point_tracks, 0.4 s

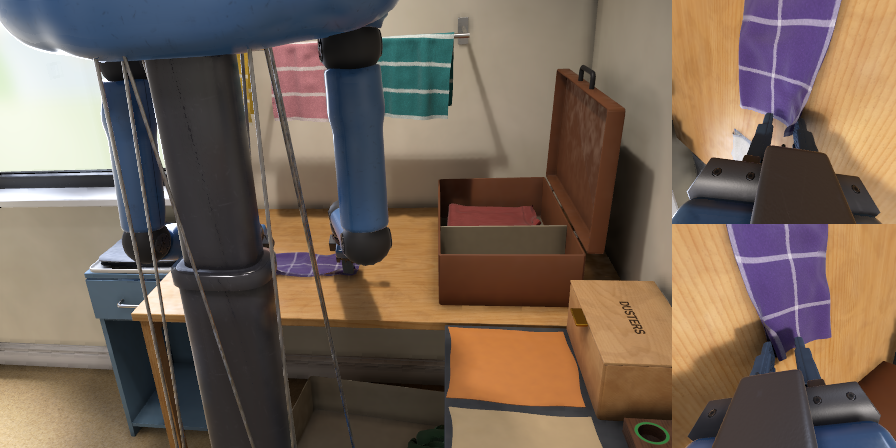R 37 110 1615, 8 61 79, 11 -79 60, 31. L -197 111 1658, 22 60 77, -11 80 -59, 31. Base. Camera 1516, -8 -92 -38
0: (345.4, 237.2, 1.520)
1: (347.3, 270.2, 1.600)
2: (349.1, 255.0, 1.630)
10: (252.7, 237.4, 1.566)
11: (264.7, 269.3, 1.643)
12: (267.8, 254.3, 1.674)
base: (0.000, 0.000, 0.000)

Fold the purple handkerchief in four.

0: (345.1, 235.6, 1.513)
1: (346.9, 269.8, 1.590)
2: (349.0, 252.4, 1.625)
10: (251.8, 236.1, 1.559)
11: (263.7, 269.2, 1.634)
12: (267.3, 252.2, 1.668)
